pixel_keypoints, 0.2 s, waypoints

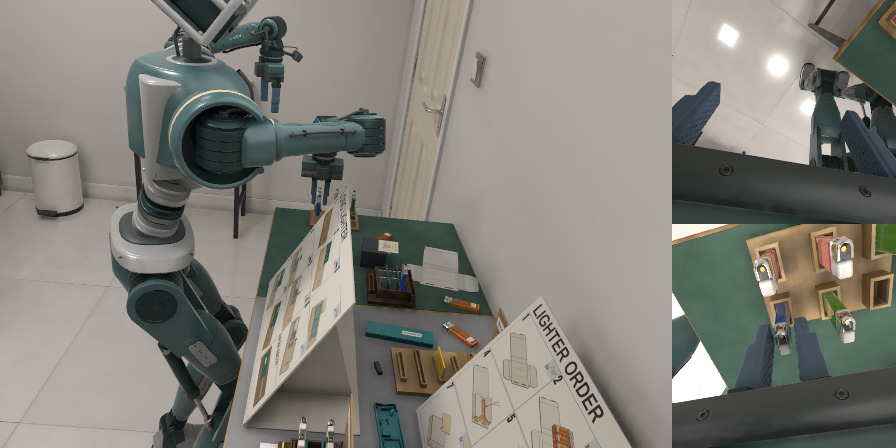R -47 -67 1497, -11 88 46, 99 9 5, 20. L -196 -357 1578, -11 88 46, 36 46 -81, 110. Base. Camera 708, 11 -88 -46

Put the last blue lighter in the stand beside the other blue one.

R487404501475464501490466501 L435256500 B500500500
